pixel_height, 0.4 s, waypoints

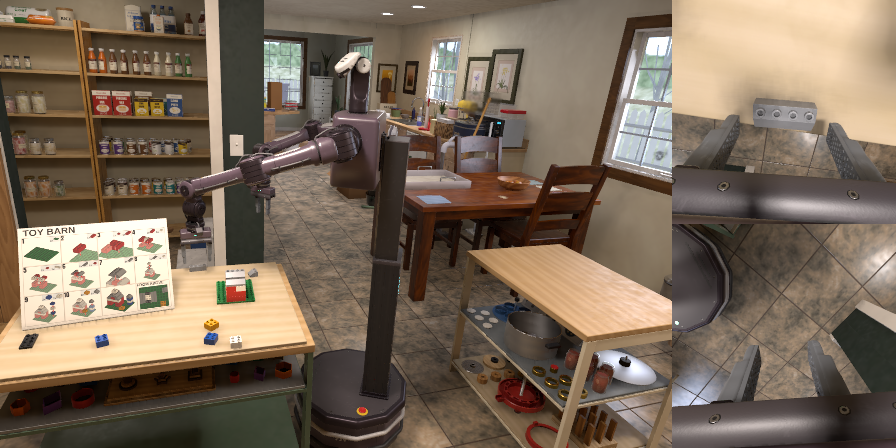R -312 666 2023, 0 100 0, -88 0 47, 44. L -499 731 1587, 0 100 0, -93 0 -36, 81. Base. Camera 789, 2 33 94, 100 -5 0

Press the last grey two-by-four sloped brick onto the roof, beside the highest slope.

R262210123500500500500 L196262042500500500500 B500500500
